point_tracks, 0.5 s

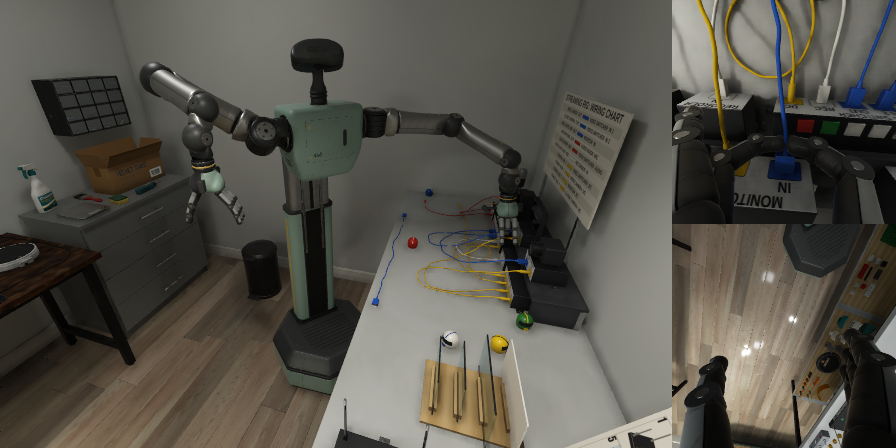R -359 -20 952, 2 88 47, 100 -5 6, 126, tips 0 -75 145, 23 74 147, 0 74 147, -23 74 147. L 711 39 1341, 15 91 38, 34 -41 85, 0, tips 0 12 129, 23 -91 138, 0 -6 130, -23 -91 139. Base. Camera 764, -2 -89 -46
0: (205.6, 177.9, 0.896)
1: (188.8, 217.6, 0.947)
2: (239.0, 215.0, 0.956)
3: (0.000, -0.075, 0.145)
4: (0.023, 0.074, 0.147)
5: (0.000, 0.074, 0.147)
6: (-0.023, 0.074, 0.147)
10: (506.5, 205.6, 1.296)
11: (504.7, 231.4, 1.350)
12: (505.2, 233.4, 1.333)
13: (0.000, 0.012, 0.129)
14: (0.023, -0.091, 0.138)
15: (0.000, -0.006, 0.130)
16: (-0.023, -0.091, 0.139)
base: (0.000, 0.000, 0.000)

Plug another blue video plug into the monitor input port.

0: (205.1, 178.1, 0.896)
1: (188.4, 217.8, 0.947)
2: (238.6, 215.1, 0.956)
10: (510.6, 205.8, 1.290)
11: (508.6, 231.7, 1.344)
12: (509.2, 233.7, 1.328)
13: (0.000, 0.001, 0.122)
14: (0.023, -0.082, 0.144)
15: (0.000, 0.011, 0.119)
16: (-0.023, -0.081, 0.144)
